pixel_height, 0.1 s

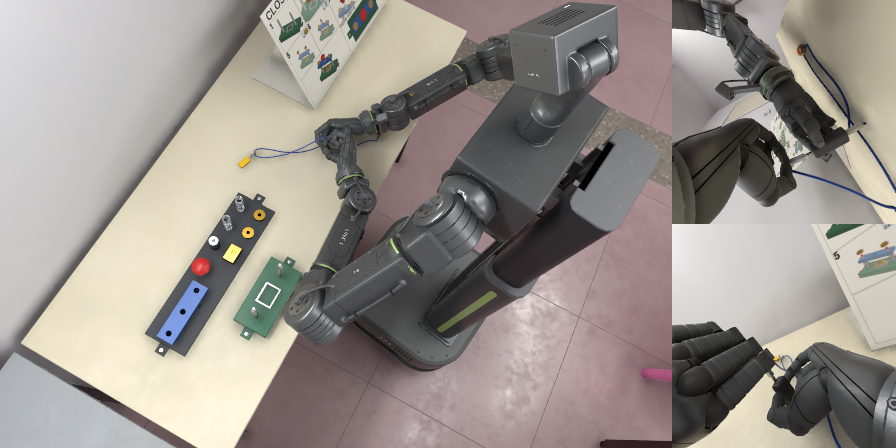R 67 1240 652, -52 29 -80, -84 -1 54, 7, tips 15 25 91, 15 51 92, 6 38 53, -9 37 47, -18 35 43. L 67 1187 659, -76 21 61, -59 18 -79, 0, tips 15 -33 91, 16 -43 92, 6 -37 57, -9 -35 51, -18 -34 46. Base. Camera 1292, 7 94 35, 100 -8 0

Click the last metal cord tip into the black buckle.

R323149052500500500493t500509496i501491495m500500500r500499500l501499501 L324137102t500497498i500503498m500500499r500500500l501500499 B500500500
